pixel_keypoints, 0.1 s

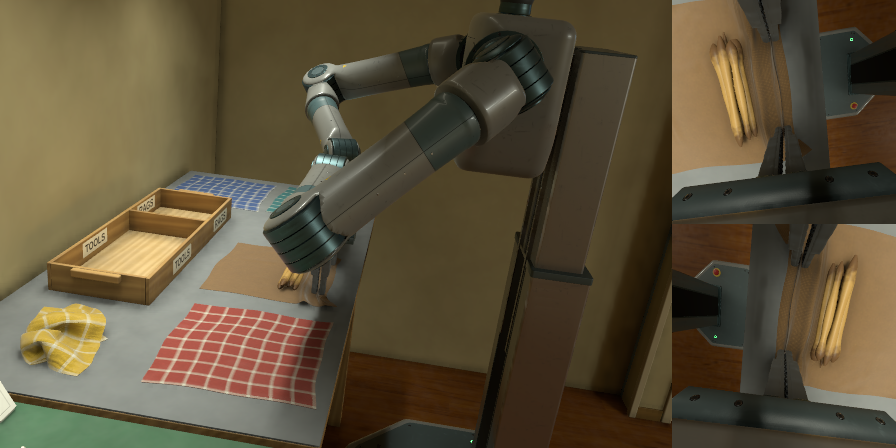R -12 84 1502, -10 94 33, -99 -14 10, 2. L -37 137 1351, -10 93 34, 99 14 -10, 5. Base. Camera 604, 10 -94 -34

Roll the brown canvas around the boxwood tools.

R496467495494538496488537495 L485502496485580496476578496 B500500500
